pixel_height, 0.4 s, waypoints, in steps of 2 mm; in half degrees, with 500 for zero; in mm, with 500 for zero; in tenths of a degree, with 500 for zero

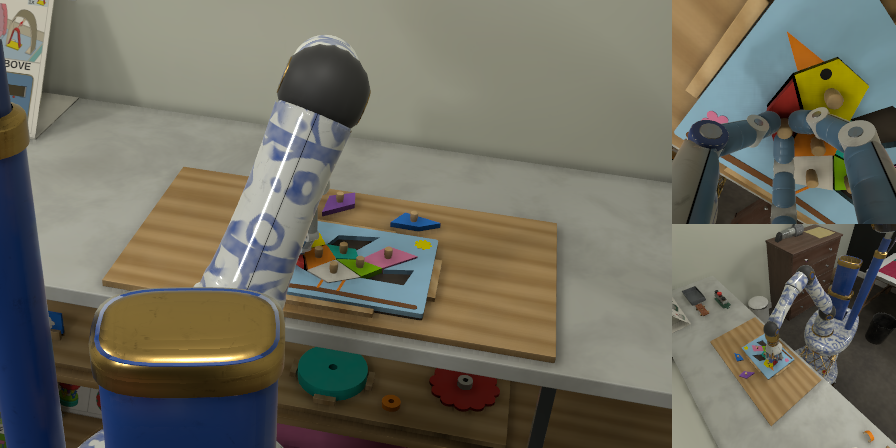R -19 796 1206, -4 100 -1, 100 4 4, 9, tips 0 -12 146, 11 7 146, -11 6 146. Base. Camera 1643, 3 53 85, 100 -6 0

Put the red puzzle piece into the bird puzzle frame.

R292245420500500500491t500502499i497499499m503498499 B500500500
